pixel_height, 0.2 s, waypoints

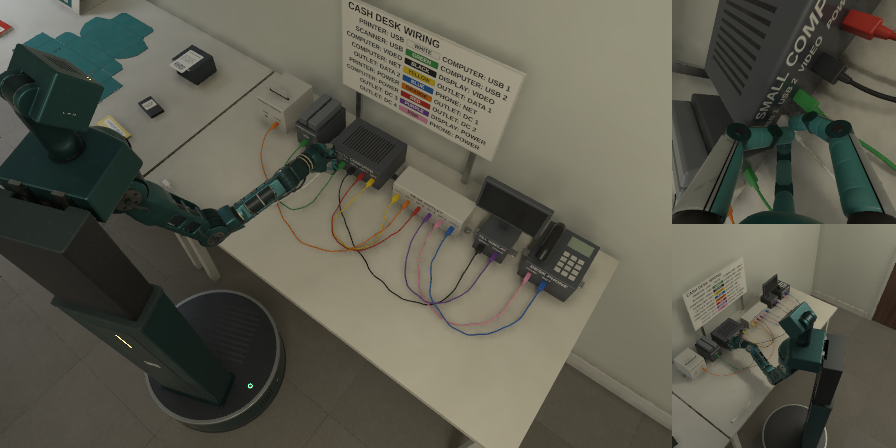R -47 1239 1037, 43 70 57, -44 71 -55, 7, tips 0 5 139, 13 8 150, -13 7 150. Base. Camera 1292, -2 85 53, 100 3 0

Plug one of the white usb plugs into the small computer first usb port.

R331156053500500500506t500499501i470483476m530482476 B500500500
